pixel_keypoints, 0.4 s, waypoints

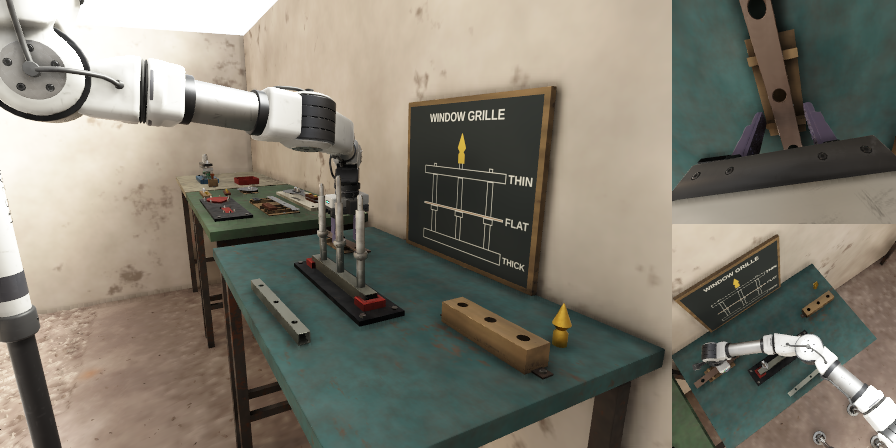R 28 37 1098, -1 95 30, 89 -13 44, 54. Base. Camera 323, -2 -97 -23

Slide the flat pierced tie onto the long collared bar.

R510459502504524510515522494 B500500500
